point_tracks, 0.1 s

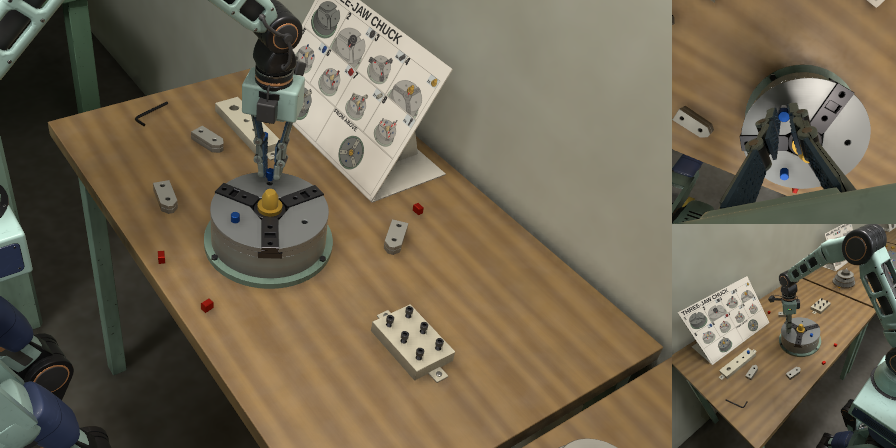R -118 -105 1506, -8 74 66, 98 19 -9, 15. Base. Camera 1049, 8 -75 -66
0: (271.8, 109.7, 1.426)
1: (260.3, 163.2, 1.507)
2: (278.9, 166.8, 1.504)
base: (0.000, 0.000, 0.000)

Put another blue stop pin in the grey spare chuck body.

0: (271.9, 109.9, 1.427)
1: (264.4, 164.1, 1.508)
2: (275.1, 166.2, 1.506)
